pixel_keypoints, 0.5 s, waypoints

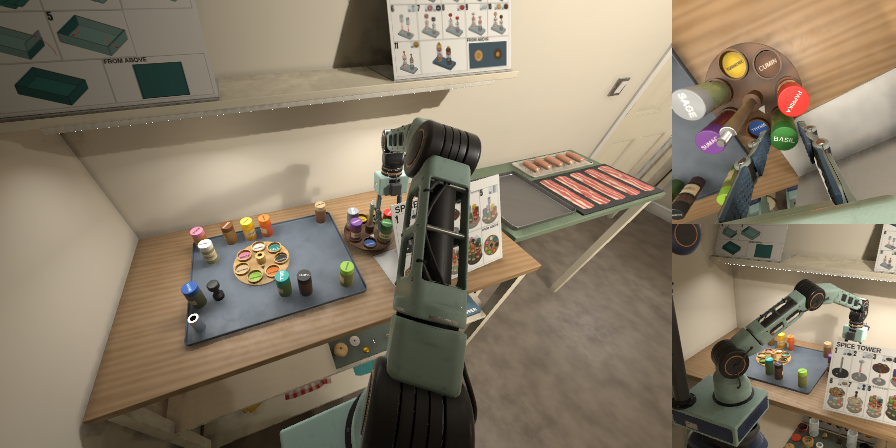R 178 -5 891, 3 84 54, 98 -12 13, 49. Base. Head -20 43. Camera 1576, 0 -73 -68

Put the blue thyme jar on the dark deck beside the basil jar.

R554444487539493487561490489 B500500500 E500500
